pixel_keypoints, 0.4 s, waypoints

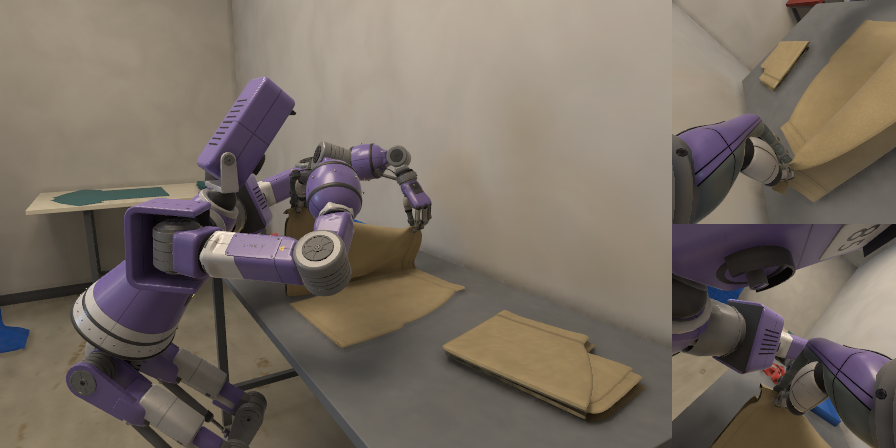R -105 -48 1181, -19 81 56, -43 -58 69, 0, tips 13 36 124, 22 48 125, 3 49 125, -12 47 122. L 244 8 1396, 5 90 43, -49 -35 79, 0, tips 17 -40 125, 21 -56 126, 5 -53 125, -13 -47 121. Base. Camera 1273, -1 -98 -22

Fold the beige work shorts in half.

R469423486464486486461479487t507542477i496476487m502488492r500501500 L581452492578505492582508492t505458475i499526487m500513493r500499500 B500500500
